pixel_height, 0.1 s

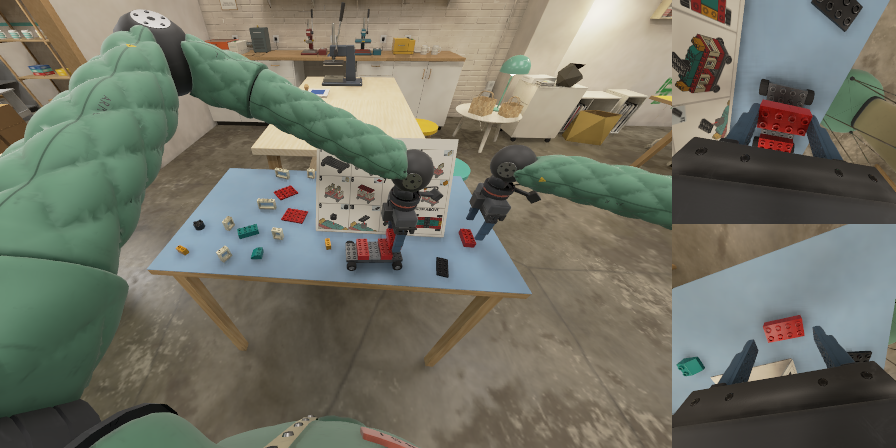R 422 477 490, 0 100 0, -13 0 -99, 78. L 158 455 422, -1 100 0, 1 0 -100, 63. Base. Head 6 43. Camera 541, 0 69 72, 100 1 0

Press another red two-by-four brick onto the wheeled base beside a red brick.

R474225064 L398240077500500499490 B500500500
